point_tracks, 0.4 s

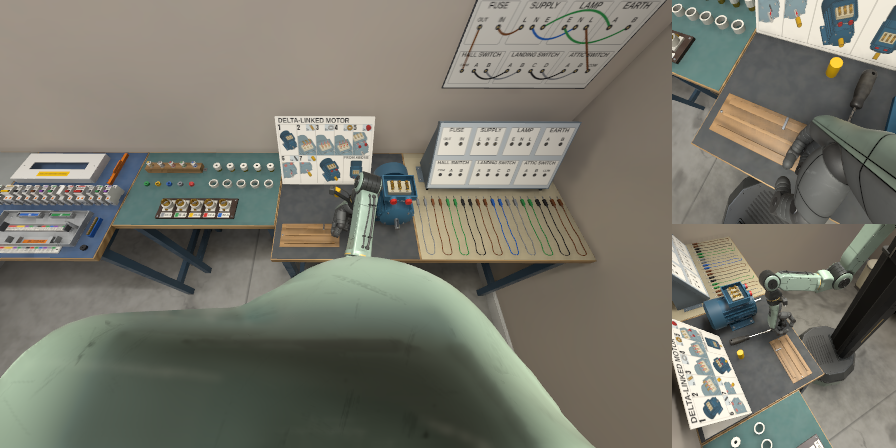R -11 45 904, -37 90 23, -7 -27 96, 4, tips 22 40 129, 24 74 131, 8 52 90, -13 48 80. Base. Camera 914, 0 -48 -88
0: (343.9, 205.8, 0.876)
1: (332.3, 235.7, 0.892)
2: (331.9, 233.7, 0.915)
3: (0.022, 0.040, 0.129)
4: (0.024, 0.074, 0.131)
5: (0.008, 0.052, 0.090)
6: (-0.013, 0.048, 0.080)
base: (0.000, 0.000, 0.000)

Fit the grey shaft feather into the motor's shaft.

0: (341.5, 207.1, 0.885)
1: (328.7, 236.1, 0.902)
2: (329.8, 234.6, 0.925)
5: (0.007, 0.052, 0.090)
6: (-0.013, 0.048, 0.079)
